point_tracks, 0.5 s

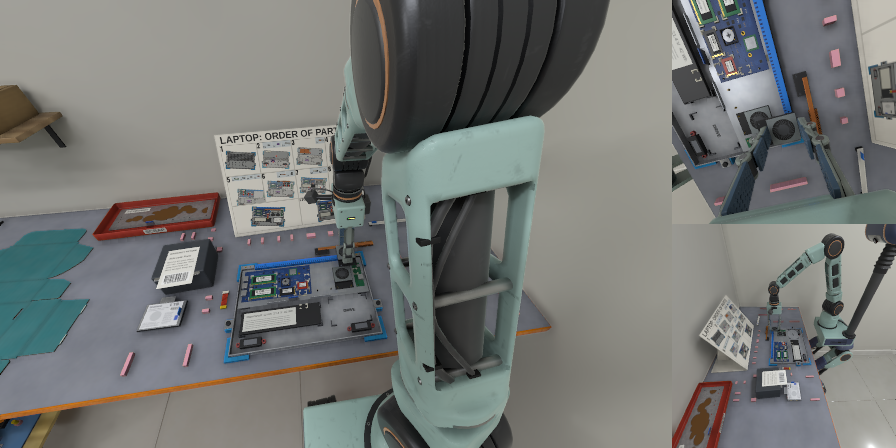R 26 64 677, 0 71 70, -15 -69 71, 48. Base. Camera 1384, 0 -72 -69
0: (345.7, 213.7, 0.593)
1: (346.9, 256.8, 0.653)
2: (342.5, 237.5, 0.701)
base: (0.000, 0.000, 0.000)

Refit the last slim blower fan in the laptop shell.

0: (320.1, 233.2, 0.564)
1: (323.3, 274.7, 0.628)
2: (320.9, 256.7, 0.668)
